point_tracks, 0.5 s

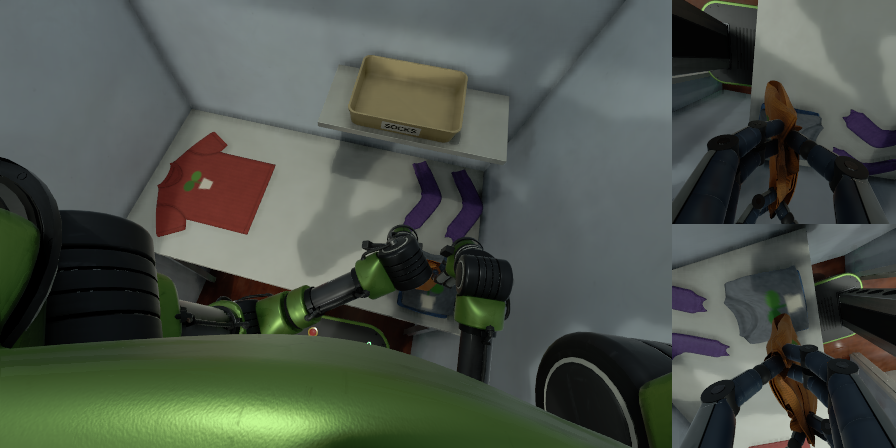R 263 117 740, -7 38 92, -41 83 -37, 0, tips 0 -7 143, 12 6 146, -12 7 146. L 154 97 748, 10 42 90, 16 -90 40, 1, tips 0 11 144, 12 -8 146, -12 -8 146. Base. Camera 967, 0 -40 -92
0: (463.2, 257.0, 0.629)
1: (441.7, 266.5, 0.744)
2: (439.5, 273.7, 0.736)
3: (0.000, -0.007, 0.143)
4: (0.012, 0.006, 0.146)
5: (-0.012, 0.007, 0.146)
10: (400.8, 244.8, 0.640)
11: (396.4, 257.4, 0.752)
12: (395.7, 265.4, 0.744)
13: (0.000, 0.011, 0.144)
14: (0.012, -0.008, 0.146)
15: (-0.012, -0.008, 0.146)
base: (0.000, 0.000, 0.000)

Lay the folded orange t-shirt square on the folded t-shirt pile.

0: (464.5, 257.6, 0.629)
1: (442.7, 267.0, 0.743)
2: (440.5, 274.1, 0.736)
3: (0.000, 0.015, 0.130)
4: (0.012, -0.015, 0.135)
5: (-0.012, -0.012, 0.136)
10: (401.9, 245.0, 0.640)
11: (397.2, 257.8, 0.752)
12: (396.6, 265.3, 0.744)
13: (0.000, -0.016, 0.128)
14: (0.012, 0.014, 0.135)
15: (-0.012, 0.015, 0.134)
base: (-0.001, -0.020, -0.028)
